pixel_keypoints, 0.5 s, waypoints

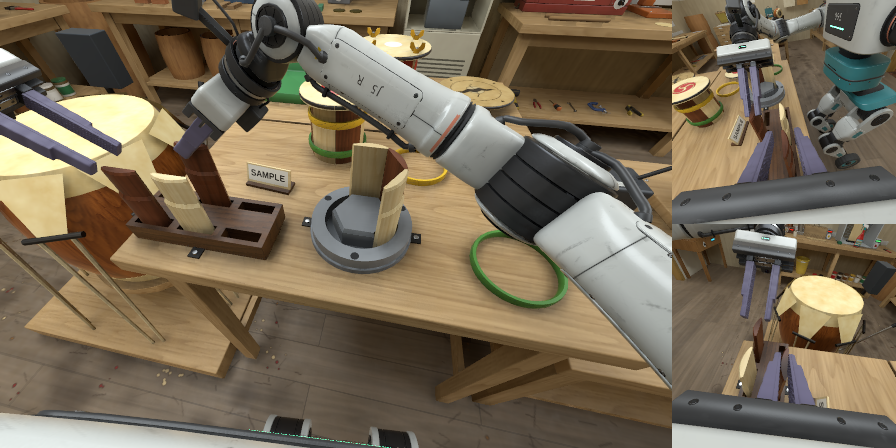R -244 -130 426, -75 30 59, 20 -74 64, 13. L -351 -103 381, 80 50 33, -20 75 -64, 38. Base. Head 6 49. Camera 405, 0 -65 -76

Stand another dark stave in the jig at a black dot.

R385265350348342415358333397 L164316499 B500500500
